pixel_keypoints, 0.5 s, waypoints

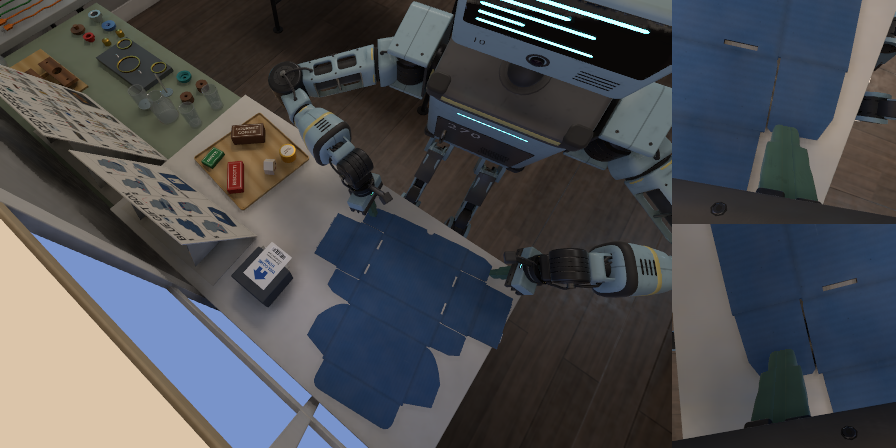R 112 -36 960, 31 52 80, -49 80 -33, 0. L 441 138 880, -30 22 93, 50 -79 35, 0. Base. Camera 915, -1 -40 -92

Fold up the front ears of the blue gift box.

R526446498533474506529485503 L692563502660567504657580501 B500500500
